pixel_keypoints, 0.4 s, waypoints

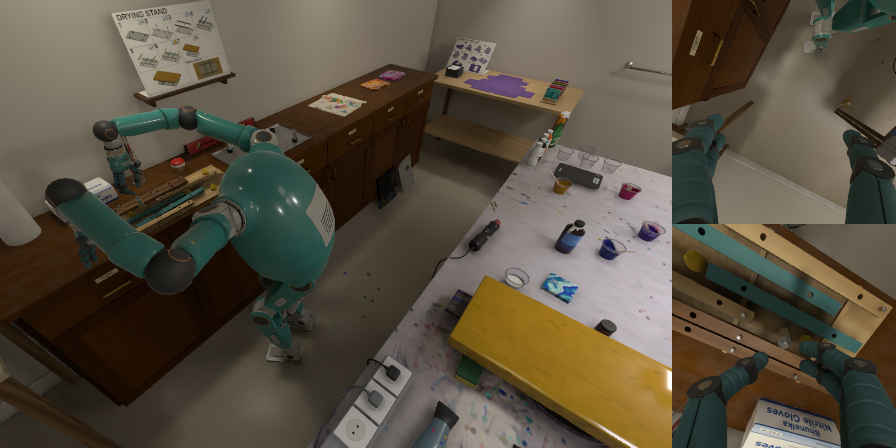R -793 -141 1261, 0 76 65, -16 64 -75, 33, tips 0 -26 145, 12 25 147, -12 25 146. L -593 108 865, -1 74 67, 99 12 -11, 126, tips 0 75 145, 12 -74 146, -12 -74 147. Base. Camera 1007, 0 -74 -67

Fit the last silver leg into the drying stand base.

R284408498303441503293456497t500499500i500501500m500501500 L258511500i500500500 B500500500
